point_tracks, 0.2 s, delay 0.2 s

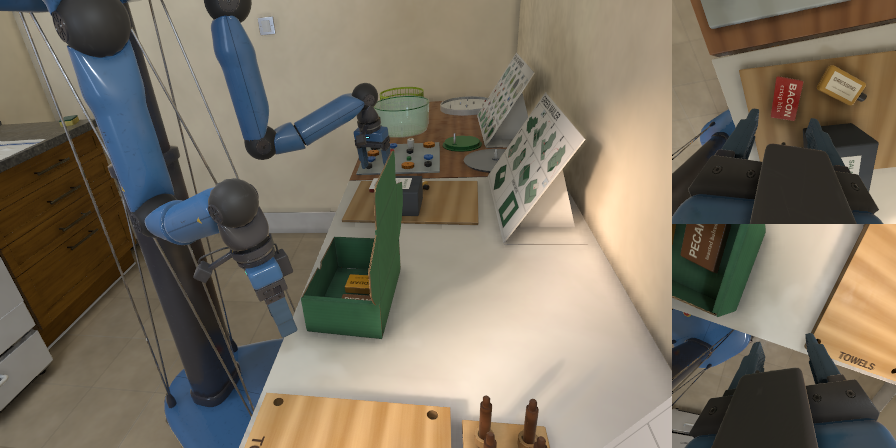R -93 161 798, 28 87 42, 36 31 -88, 60. L 125 -185 1444, 19 80 57, 85 16 -51, 69. Base. Camera 1426, -11 -88 -47
0: (256.5, 258.4, 0.748)
1: (275.3, 305.6, 0.834)
2: (287.1, 328.1, 0.763)
10: (369.3, 128.7, 1.375)
11: (388.0, 165.2, 1.422)
12: (362.6, 162.4, 1.467)
base: (0.000, 0.000, 0.000)

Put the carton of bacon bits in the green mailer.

0: (256.7, 258.4, 0.748)
1: (275.4, 305.6, 0.834)
2: (287.2, 328.2, 0.763)
10: (374.0, 146.8, 1.412)
11: (392.1, 181.7, 1.459)
12: (367.0, 178.7, 1.503)
